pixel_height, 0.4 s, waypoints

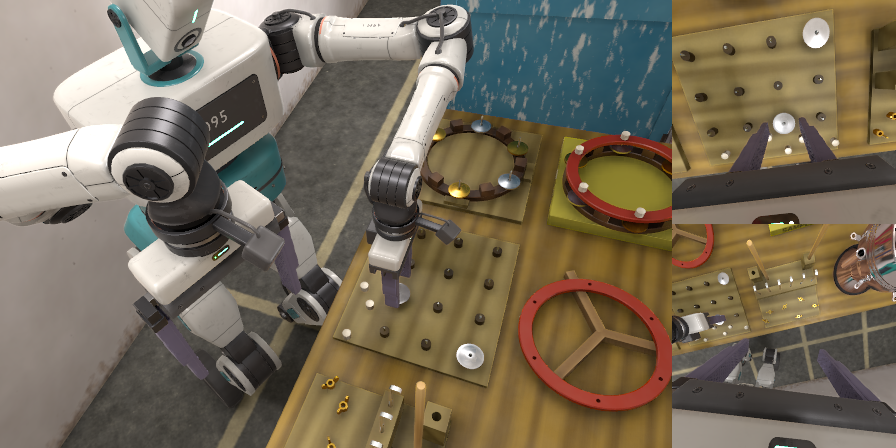R -157 502 287, 0 100 0, -69 0 -72, 128. L 27 776 501, 0 100 -1, -38 0 -93, 56. Base. Camera 820, -8 76 64, 99 11 0

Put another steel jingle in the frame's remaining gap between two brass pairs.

R245321318 L397290025500500500500 B500500500
